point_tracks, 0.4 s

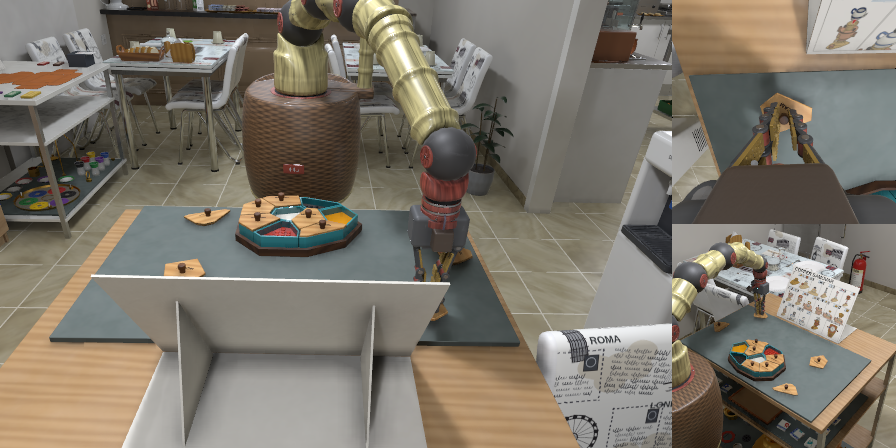R 166 134 884, -3 87 49, -100 -1 -4, 14. Base. Camera 599, 3 -87 -48
0: (434.3, 240.2, 0.825)
1: (435.0, 296.4, 0.885)
2: (416.7, 296.3, 0.883)
base: (0.000, 0.000, 0.000)

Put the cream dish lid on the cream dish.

0: (413.7, 199.0, 0.833)
1: (411.9, 258.1, 0.890)
2: (401.0, 256.2, 0.895)
